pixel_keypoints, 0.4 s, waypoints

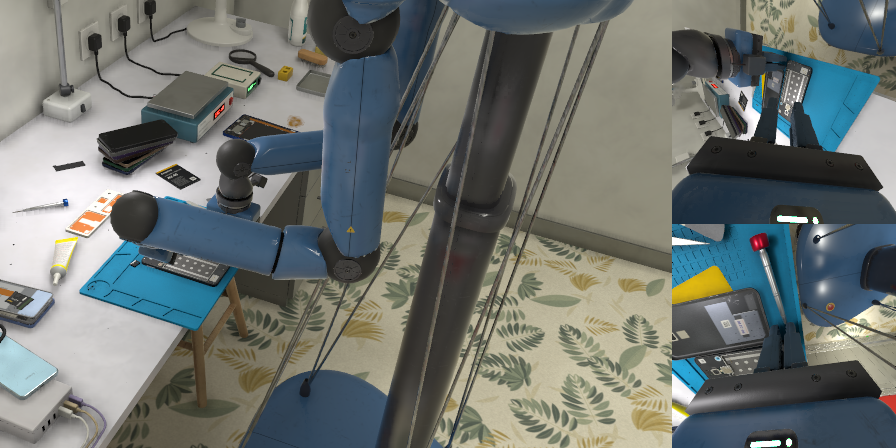R -212 58 1524, -13 80 59, 94 28 -17, 9. L -269 31 1339, 12 19 98, -30 94 -14, 22. Base. Camera 989, 13 -80 -59

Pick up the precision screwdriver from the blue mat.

R399468499388537499404544499 L325507500 B500500500
